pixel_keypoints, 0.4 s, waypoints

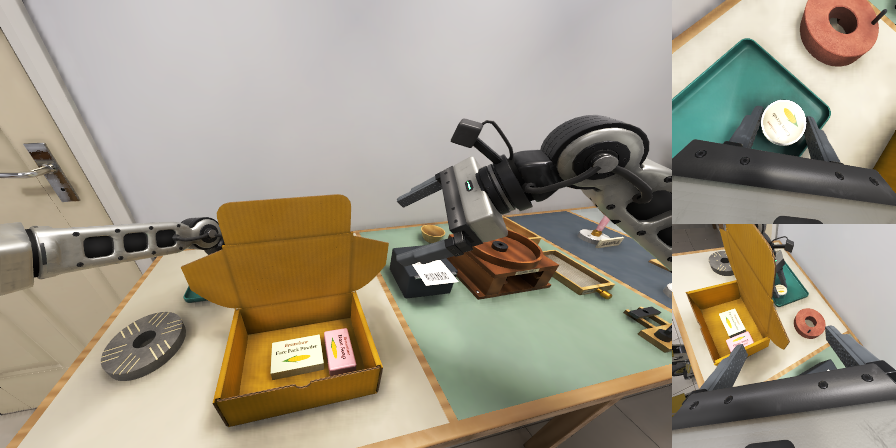R 113 4 360, -67 37 65, 18 -77 62, 110. L -173 127 586, 43 52 73, 65 38 -66, 57. Base. Camera 429, 0 -87 -50

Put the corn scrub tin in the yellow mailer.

L396533480438574487426554479
